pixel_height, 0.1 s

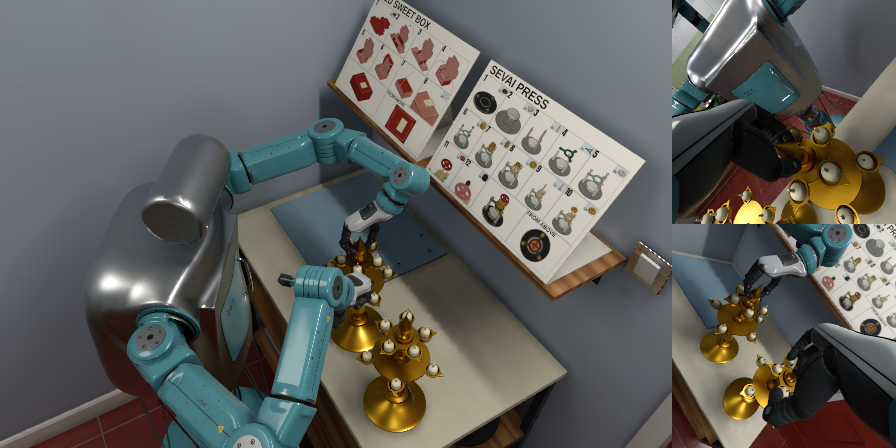R 25 937 681, 0 100 0, 66 0 75, 30, tips 15 15 107, 16 78 107, 6 43 74. L 51 998 921, -1 100 -1, 95 1 30, 23, tips 15 -27 124, 24 -65 125, 7 -65 125. Base. Camera 1347, 0 71 71, 100 1 0

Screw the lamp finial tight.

R350311410500500500499t500500500i500500500m500500500 L359245349501500499485t500487497i499507498m500506497 B500500500
